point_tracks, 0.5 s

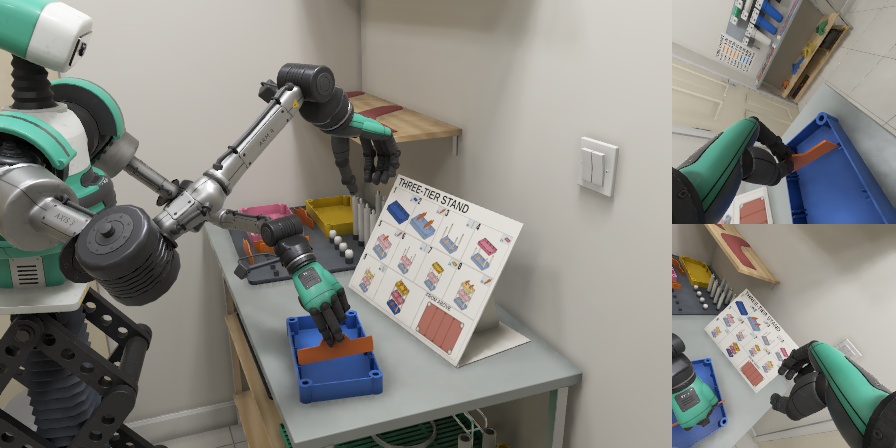R 42 -70 1047, 14 88 45, 65 -43 63, 29, tips 15 25 124, 21 69 125, 4 69 125, -12 70 122, -28 72 109. L -6 208 1193, 41 85 33, -28 -23 93, 0, tips 15 -39 124, 24 -51 126, 6 -54 125, -10 -43 56, -22 -42 51. Base. Camera 694, -4 -94 -34
0: (351.5, 108.7, 0.992)
1: (351.4, 185.8, 1.031)
2: (370.4, 174.0, 1.062)
3: (0.015, 0.025, 0.124)
4: (0.021, 0.069, 0.125)
5: (0.004, 0.069, 0.125)
6: (-0.012, 0.070, 0.122)
7: (-0.028, 0.072, 0.109)
10: (303.9, 282.6, 1.153)
11: (330.2, 333.6, 1.202)
12: (333.2, 337.8, 1.184)
13: (0.015, -0.039, 0.124)
14: (0.024, -0.051, 0.126)
15: (0.006, -0.054, 0.125)
16: (-0.010, -0.043, 0.056)
17: (-0.022, -0.042, 0.051)
base: (0.000, 0.000, 0.000)

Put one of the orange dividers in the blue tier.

0: (351.6, 108.8, 0.993)
1: (351.4, 186.0, 1.031)
2: (370.5, 174.1, 1.062)
4: (0.021, 0.069, 0.126)
7: (-0.027, 0.072, 0.109)
10: (303.4, 286.9, 1.156)
11: (328.6, 338.0, 1.206)
12: (331.7, 342.3, 1.187)
13: (0.018, -0.051, 0.121)
14: (0.024, -0.050, 0.125)
15: (0.006, -0.050, 0.123)
